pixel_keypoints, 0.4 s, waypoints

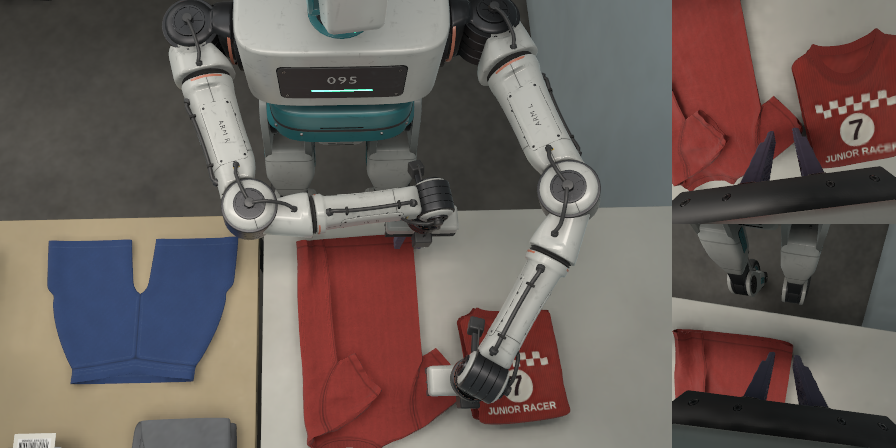R 149 37 1244, -5 30 95, 100 -1 5, 33. L 216 302 1142, -1 29 96, 100 -2 2, 33. Base. Camera 1246, -1 -29 -96

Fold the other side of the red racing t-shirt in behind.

R579506526557531524581530523 L619735543622739539595740539 B500500500
